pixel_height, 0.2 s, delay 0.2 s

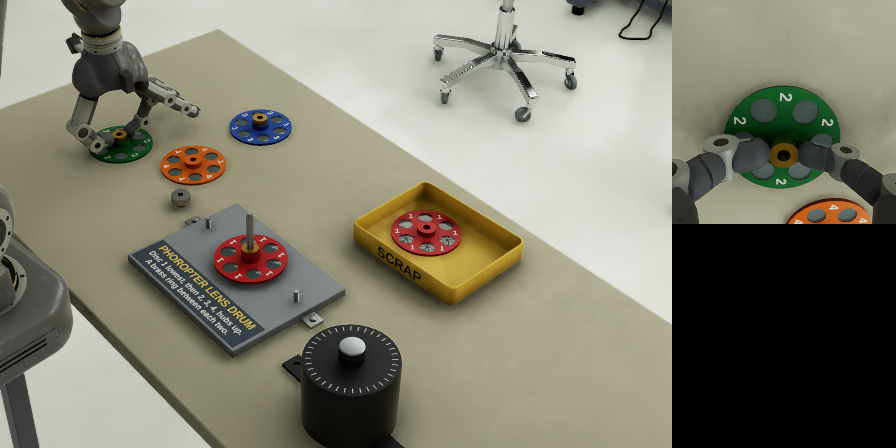R -321 1030 1507, 4 100 4, 76 -6 65, 21, tips 0 -24 158, 30 125 157, 0 21 161, -30 124 157. Camera 1043, 2 62 78, 100 -3 0

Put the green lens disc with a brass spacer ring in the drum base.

R119137013500500500484t500509494i500491508m500482490r500491508
